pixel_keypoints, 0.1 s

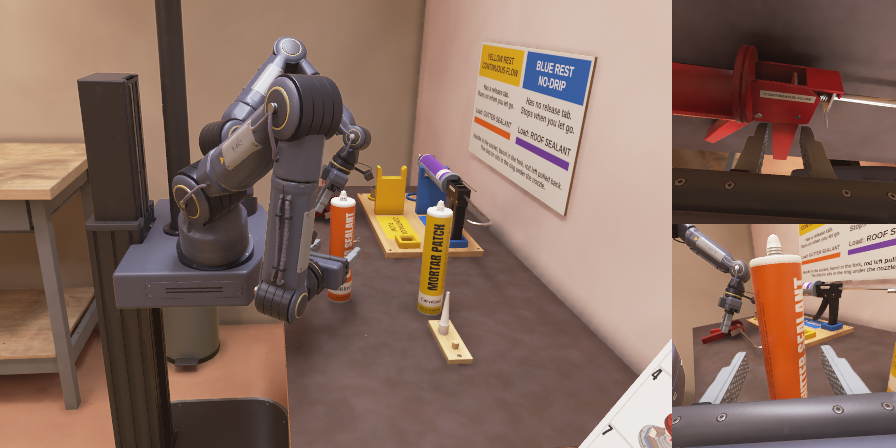R 0 52 1090, 40 -32 86, 92 17 -36, 76. L -48 -52 1580, -48 84 24, 14 35 -93, 33. Base. Camera 559, 4 -93 -36

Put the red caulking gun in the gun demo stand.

R466579481472535483517550482 L499424502481482502479473502 B500500500
